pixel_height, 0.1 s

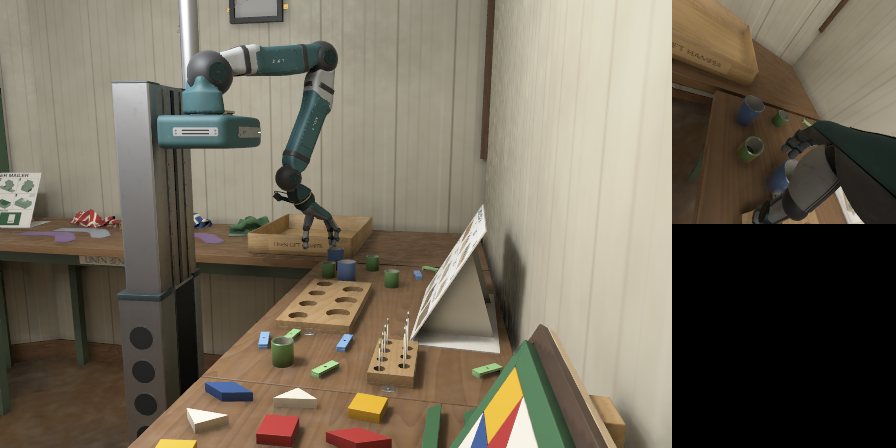R -51 328 1544, 0 100 0, 82 0 57, 79, tips 15 0 124, 21 94 125, 4 94 125. Base. Camera 456, 0 17 99, 100 0 0

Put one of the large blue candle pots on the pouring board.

R318251099501499500499t500500500i500500500m500500500 B500500500
